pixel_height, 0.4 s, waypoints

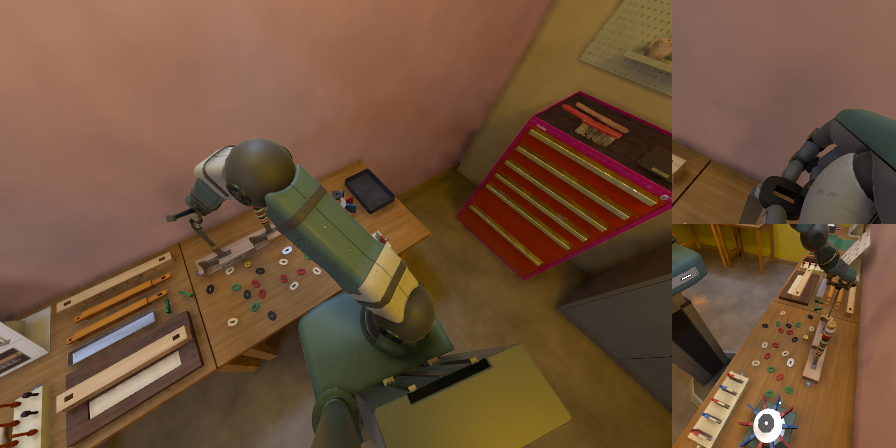R -474 669 433, -33 92 -21, -52 1 86, 13, tips 17 26 107, 18 65 108, 6 44 68. Base. Camera 978, 0 84 54, 100 0 0

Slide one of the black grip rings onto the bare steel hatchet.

R194217309501501500497t500500499i501496499m500500500 B500500500
